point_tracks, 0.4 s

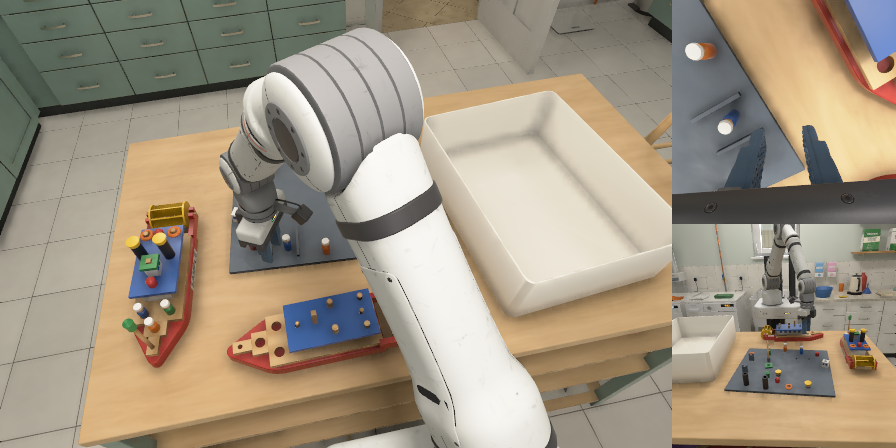R -127 49 832, 5 61 79, -30 76 -57, 33. Base. Camera 796, -5 -61 -79
0: (259.1, 208.8, 0.737)
1: (275.7, 237.2, 0.847)
2: (265.3, 258.3, 0.817)
base: (0.000, 0.000, 0.000)

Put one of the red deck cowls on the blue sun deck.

0: (237.7, 196.7, 0.810)
1: (257.8, 225.1, 0.918)
2: (242.2, 242.1, 0.892)
